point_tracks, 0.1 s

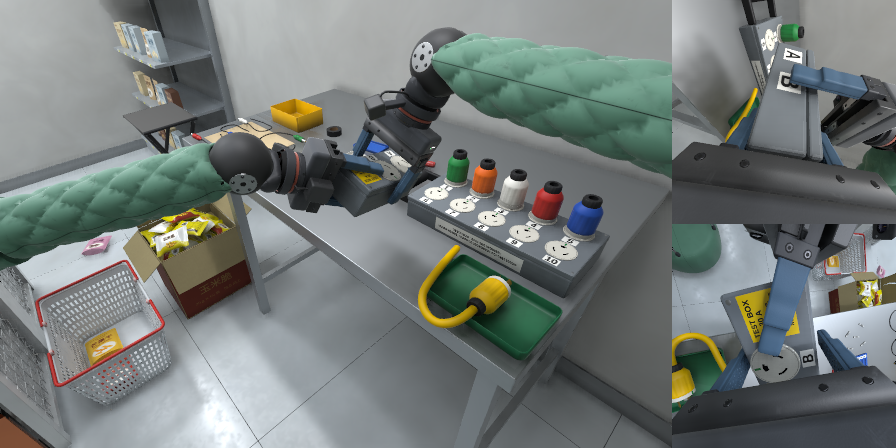R 67 -79 634, -38 69 62, -66 -67 34, 89. L 50 -65 614, 89 10 45, 39 -69 -61, 62. Camera 1382, -6 -80 -60
0: (408.9, 117.5, 0.560)
1: (396.2, 197.8, 0.616)
2: (352.3, 158.0, 0.652)
10: (298.0, 173.0, 0.560)
11: (375.7, 165.4, 0.589)
12: (354.3, 202.2, 0.639)

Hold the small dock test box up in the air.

0: (410.3, 115.6, 0.558)
1: (399.2, 198.0, 0.612)
2: (351.6, 155.1, 0.651)
10: (297.5, 172.5, 0.559)
11: (373.9, 167.2, 0.592)
12: (355.2, 199.6, 0.636)
